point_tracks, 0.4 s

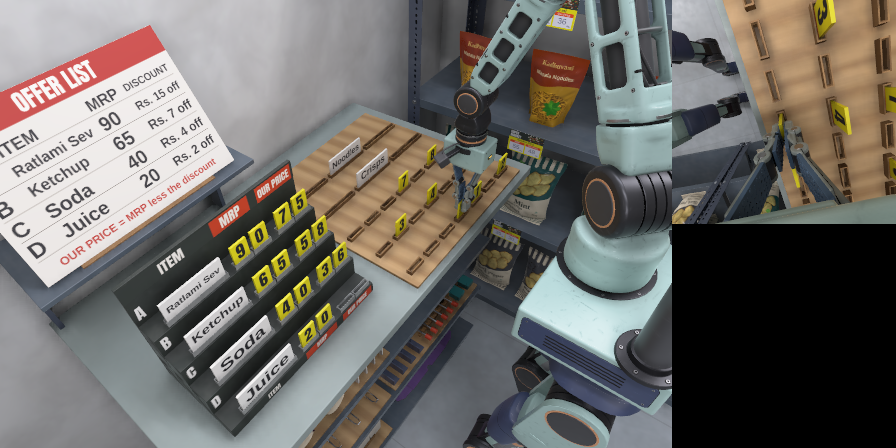R 300 -52 1135, 9 71 70, -76 -41 51, 4. Base. Camera 847, -10 -70 -70
0: (466.9, 160.5, 1.050)
1: (466.5, 203.0, 1.128)
2: (457.4, 199.1, 1.141)
base: (0.000, 0.000, 0.000)

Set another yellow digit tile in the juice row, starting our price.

0: (468.2, 149.7, 1.028)
1: (466.9, 193.5, 1.108)
2: (459.1, 190.2, 1.118)
